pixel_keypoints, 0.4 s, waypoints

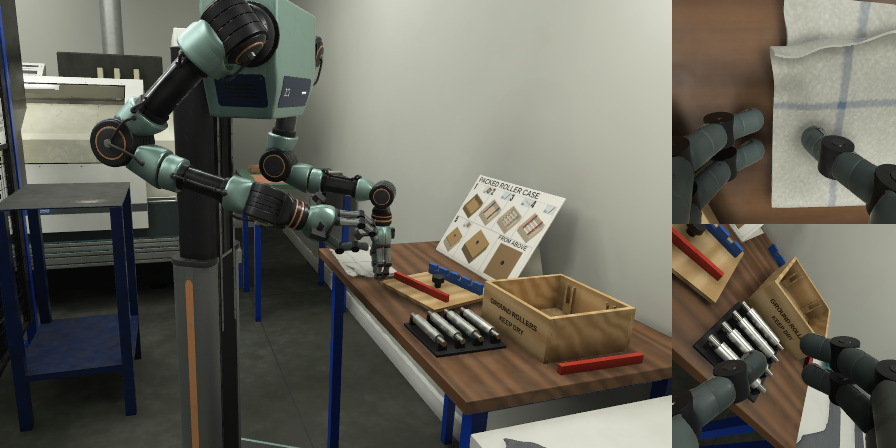R 66 34 1106, 89 32 32, 45 -65 -61, 22, tips 0 -20 145, 12 19 146, -12 19 146. L 125 140 1537, -4 96 29, -24 -29 93, 24, tips 0 20 146, 12 -22 147, -12 -21 147. Base. Camera 525, 3 -97 -24

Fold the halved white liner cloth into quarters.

R479494501526529500533513503t500500500i500501500m500500500 L542511505538565501541571510t500492500i500508500m500508500 B500500500
